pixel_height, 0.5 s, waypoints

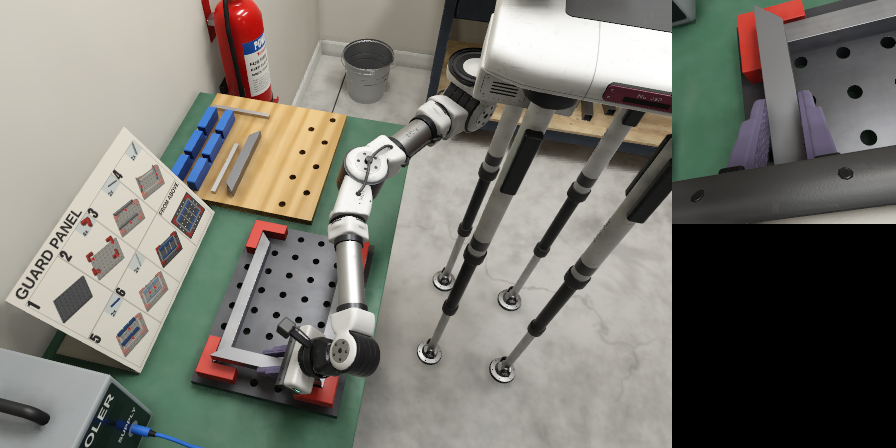R -129 922 328, -72 67 18, 23 -1 97, 25. Base. Camera 999, 0 82 58, 100 0 0

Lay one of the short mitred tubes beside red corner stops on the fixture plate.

R266365069500501501475 B499500500
